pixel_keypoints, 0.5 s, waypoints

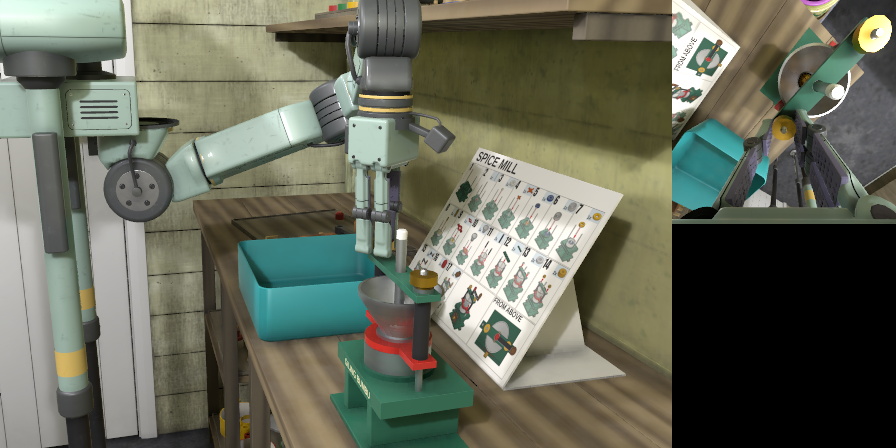R 56 15 835, -1 97 25, -55 21 -81, 27. Base. Camera 448, 1 -97 -25

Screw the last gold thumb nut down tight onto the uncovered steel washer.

R548372500563513495527523505 B500500500
